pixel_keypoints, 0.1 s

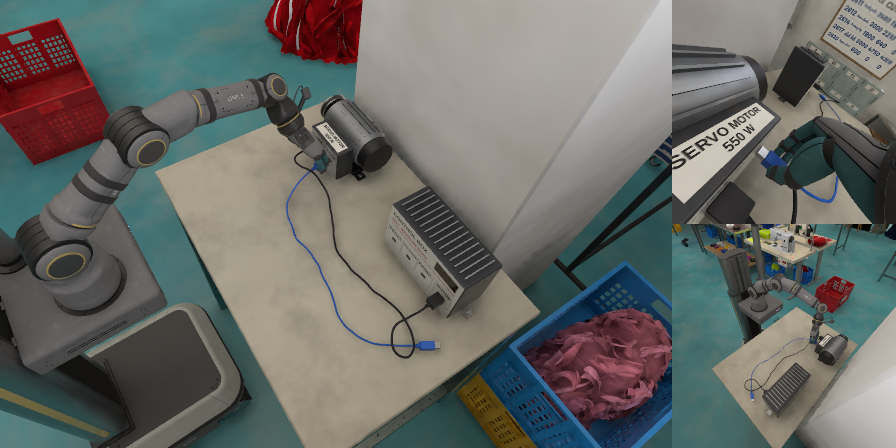R -40 -150 1127, 18 42 89, 59 68 -44, 13, tips 13 25 104, 18 51 106, 3 51 105. Base. Camera 925, 3 -54 -84

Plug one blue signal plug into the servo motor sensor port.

R473364500482403498487410503t501508498i500493498m500499500
